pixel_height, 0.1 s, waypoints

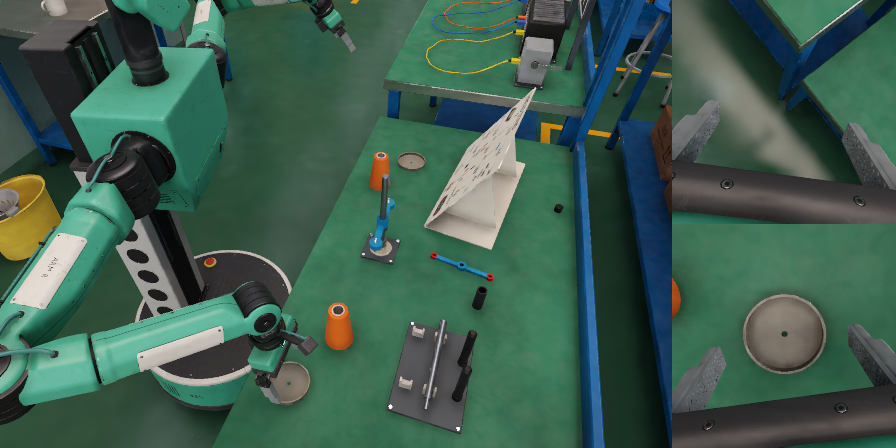R -121 855 432, 16 99 -6, -31 -1 -95, 110. L 11 629 1480, 47 86 22, 39 2 -92, 110. Base. Camera 921, -2 71 70, 100 2 0

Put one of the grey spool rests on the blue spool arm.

R287373043500500500500 L343039292 B500500500
